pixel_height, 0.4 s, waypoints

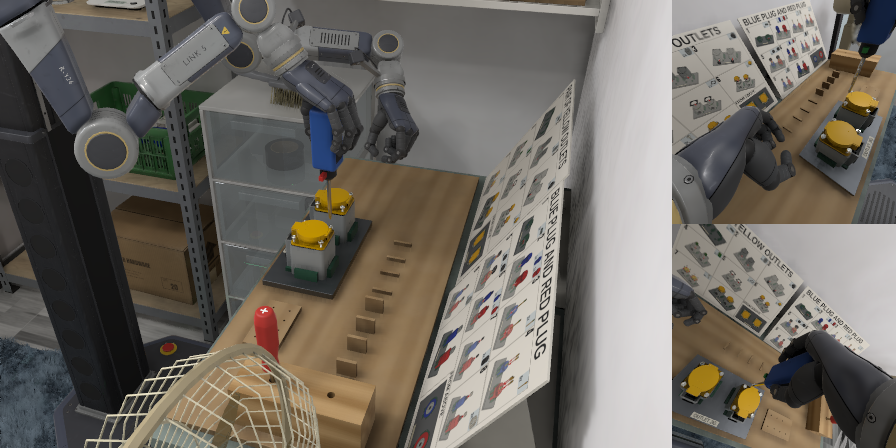R -15 463 946, 0 100 0, 95 0 -32, 36, tips 15 21 124, 21 72 125, 4 73 125, -12 72 122, -28 68 109. L 78 600 1130, -39 87 -31, -62 0 79, 6, tips 18 -32 107, 18 -62 108, 6 -44 74, -10 -40 66, -22 -39 59. Base. Camera 743, -1 55 83, 100 1 0

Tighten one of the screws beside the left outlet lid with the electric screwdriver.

R330142270500499500486t501517496i499490498m500493498r500497499l500500500 L378160143500500500501t500501500i500500500m500500500r500500500l500500500 B500500500
